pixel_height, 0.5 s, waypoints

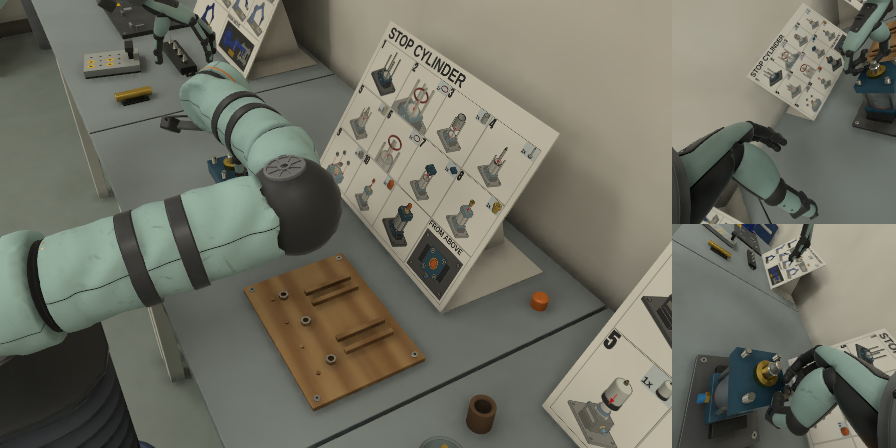R -139 563 821, 0 100 0, 29 0 96, 7, tips 15 25 90, 15 54 92, 5 36 62. L -268 474 1037, 0 100 0, -99 0 -14, 74, tips 12 4 105, 20 -82 105, 6 -83 105. Camera 687, 0 64 77, 100 0 0

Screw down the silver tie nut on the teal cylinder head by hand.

R250171123500500500501t500500500i500500500m500500500 L184056212500500500501t500500500i500501500m500500500
